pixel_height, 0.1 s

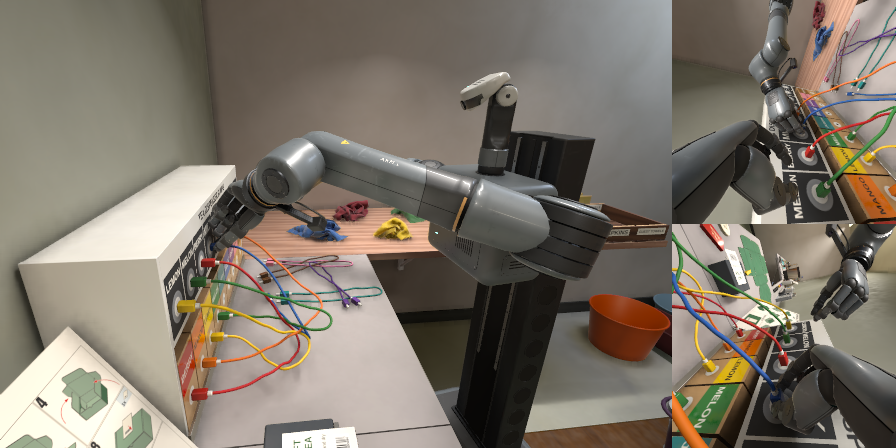R -269 309 747, -65 74 -18, 6 -18 -98, 2, tips 18 33 123, 25 58 124, 6 45 63, -14 43 56. L -199 232 586, -65 76 -1, 22 18 -96, 12, tips 16 -27 123, 25 -66 125, 6 -43 75, -13 -40 67. Base. Camera 567, 0 33 94, 100 -1 0

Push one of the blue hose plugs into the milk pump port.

R210242257499494501498t502522492i498478490m500499501r500499500 L221238333500500500501t500500500i500500500m500500500r500500500 B500500500
